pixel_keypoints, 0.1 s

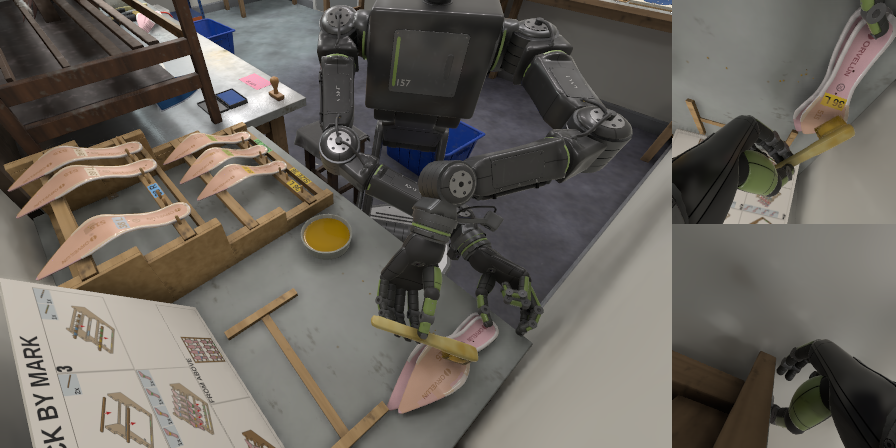R 306 180 598, -25 85 -47, 96 15 -24, 40, tips 14 19 124, 23 74 126, 6 75 125, -10 40 66, -22 39 60. L 123 156 483, -7 86 -50, 39 -44 -81, 4, tips 15 -41 122, 21 -58 126, 4 -61 125, -14 -60 122, -28 -65 110. Base. Camera 1387, -1 -67 -75

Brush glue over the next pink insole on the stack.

R666559505646642509685654506t511498500m500500500r500500500l500500500 L578544504597651505588656494t504482492i499514495m499499500r500502499l500500500 B500500500
